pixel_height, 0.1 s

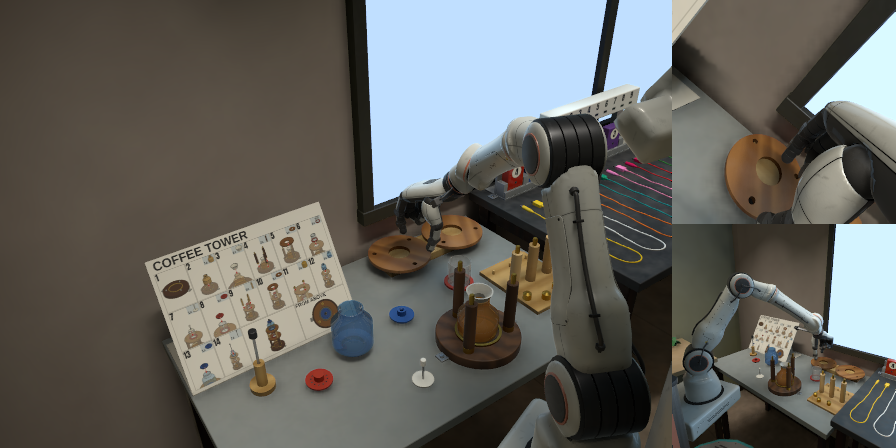R 150 814 1259, -8 99 8, -64 -11 76, 48, tips 22 19 177, 21 113 178, 9 62 106, -14 57 94, -30 55 85. Base. Camera 935, -4 52 85, 100 7 0

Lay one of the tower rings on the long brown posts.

R414243088502503501501t500500500i500500500m500500500r500501499l500500500
